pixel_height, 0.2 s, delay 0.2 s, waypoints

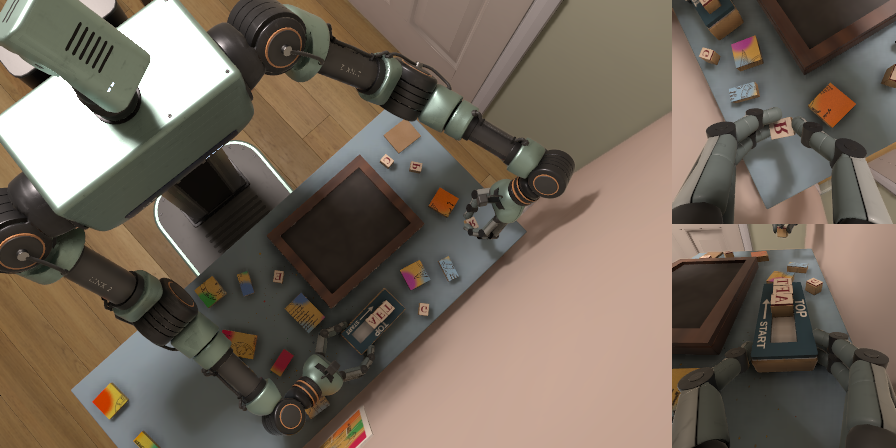R 41 1335 -36, 62 47 63, 71 -1 -70, 59, tips 0 -39 145, 12 37 147, -12 38 146. L 296 1281 220, -46 86 -24, -17 18 97, 15, tips 0 16 145, 12 -10 144, -12 -20 147. Base. Camera 1361, 0 99 17, 100 0 0

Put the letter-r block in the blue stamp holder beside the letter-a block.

R354339023501500501485t500525495i500481497m500478497 L445247090499489500486t500492497i500500500m500512496 B500500500
